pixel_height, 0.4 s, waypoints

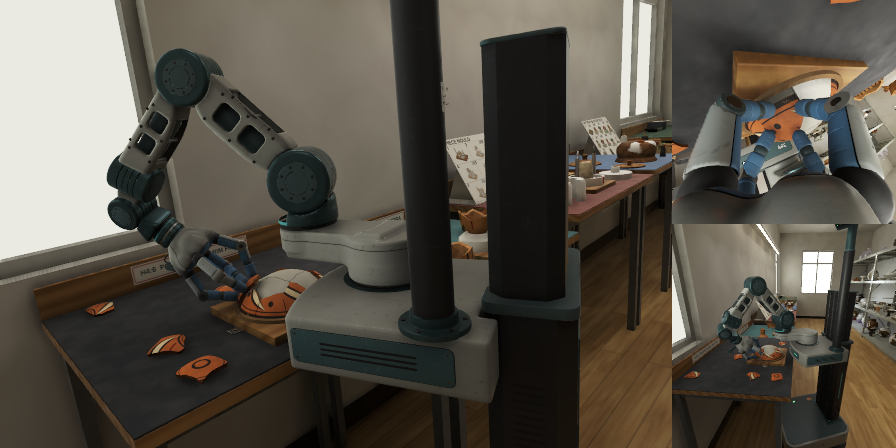R -232 305 896, 72 69 0, 68 -70 22, 40, tips 0 -29 156, 32 0 157, 0 31 156, -31 0 157. Base. Camera 371, -2 22 98, 99 11 0

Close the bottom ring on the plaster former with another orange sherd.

R241285059500500500485t500511496i480500492m500482492r521500491 B500500500
